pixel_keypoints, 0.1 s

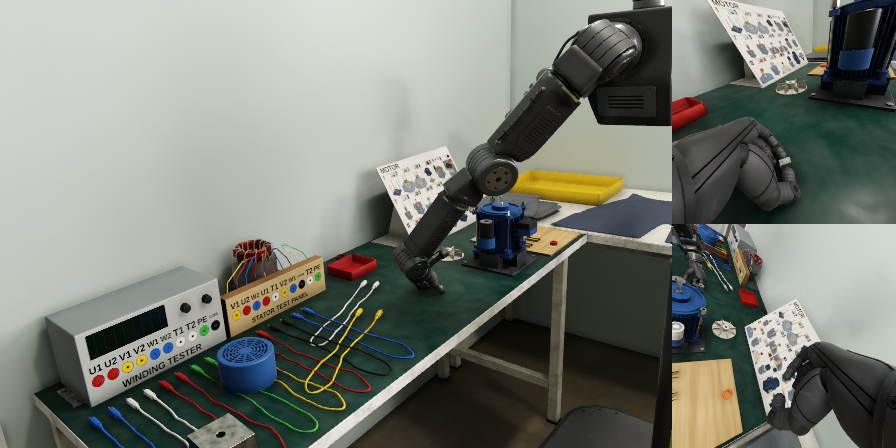R 593 -286 1800, 8 95 30, -100 6 8, 10, tips 14 23 90, 15 56 92, 5 36 62, -9 34 56, -18 32 50. L 282 179 1476, 61 73 32, 14 30 -95, 6, tips 14 -25 91, 15 -50 92, 6 -37 62, -8 -34 55, -18 -33 50. Base. Camera 627, -8 -95 -29

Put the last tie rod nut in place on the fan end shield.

R678314500t500499500i499500500m500500500r500500500l500500500 L578549500605601497601593503t500502500i499493500m500500500l500500500 B500500500
